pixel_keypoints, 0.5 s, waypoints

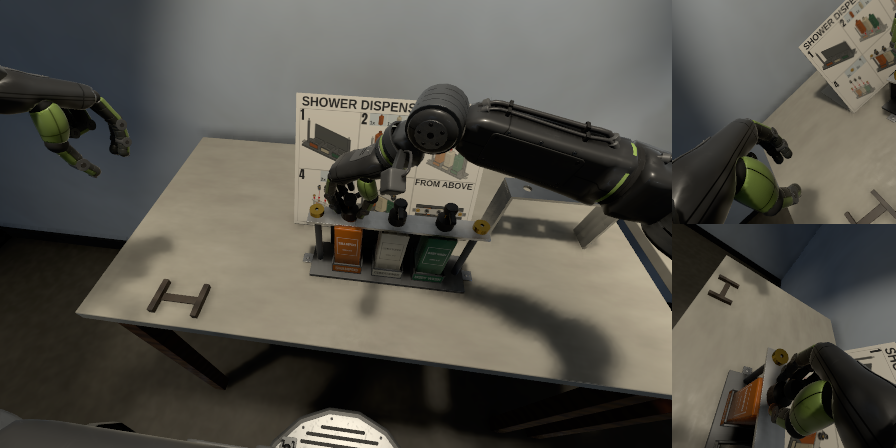R 27 -26 531, 2 64 77, -90 -32 29, 24, tips 15 29 124, 21 68 125, 4 67 125, -12 63 121, -28 64 109. L -330 -95 419, 0 64 77, -29 74 -61, 33, tips 15 -23 125, 23 -71 125, 7 -71 125, -10 -40 66, -21 -39 59. Base. Head 7 50. Camera 570, 0 -64 -77

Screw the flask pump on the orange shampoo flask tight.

R514394501514485495511468505t503528490i499482495m501489497r500498500l500498500 L204269502254418498284382505t500500500r500500500l500500499 B500500500
